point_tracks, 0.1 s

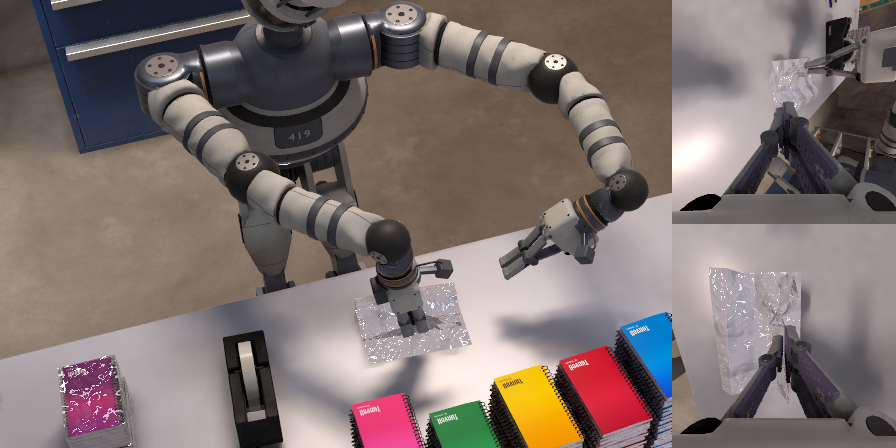R 130 168 1879, 22 61 76, 18 74 -65, 1. L 298 72 1897, -75 55 37, -65 -51 -55, 0. Camera 1576, -5 -66 -75
0: (400.1, 282.1, 1.788)
1: (411.2, 317.8, 1.886)
2: (414.0, 328.1, 1.872)
10: (569.2, 226.8, 1.853)
11: (507.4, 262.8, 1.892)
12: (514.1, 268.6, 1.903)

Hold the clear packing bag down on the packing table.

0: (400.3, 282.4, 1.789)
1: (411.4, 318.5, 1.886)
2: (414.1, 328.1, 1.873)
10: (569.1, 226.8, 1.853)
11: (507.3, 262.8, 1.892)
12: (514.1, 268.7, 1.903)
